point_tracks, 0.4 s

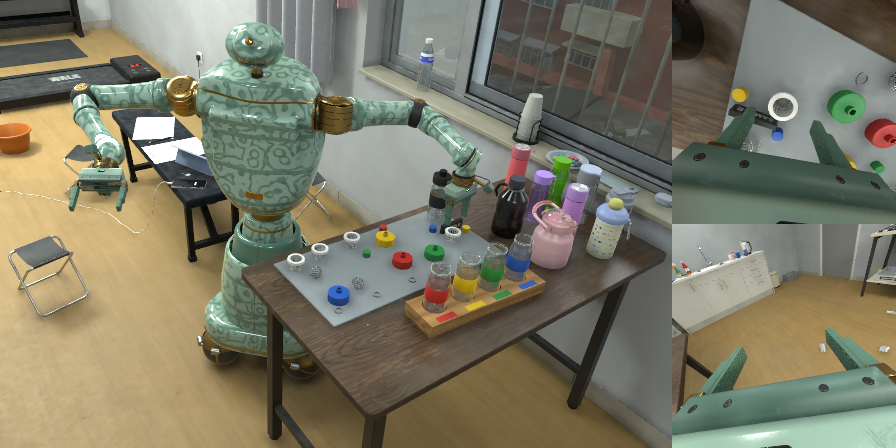R -638 -48 1616, 6 76 -64, -100 0 -9, 110. L 379 -23 1922, -6 85 53, -72 33 -61, 76. Base. Camera 1840, 6 -84 -54
0: (103.1, 172.8, 1.693)
1: (119.8, 205.0, 1.622)
2: (69.3, 204.8, 1.610)
10: (461.2, 182.2, 1.859)
11: (445.7, 220.8, 1.892)
12: (463.8, 210.8, 1.951)
base: (0.000, 0.000, 0.000)

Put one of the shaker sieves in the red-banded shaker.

0: (103.2, 172.8, 1.693)
1: (119.8, 205.1, 1.622)
2: (69.3, 204.9, 1.610)
10: (461.0, 185.9, 1.866)
11: (445.5, 224.3, 1.900)
12: (463.6, 214.3, 1.959)
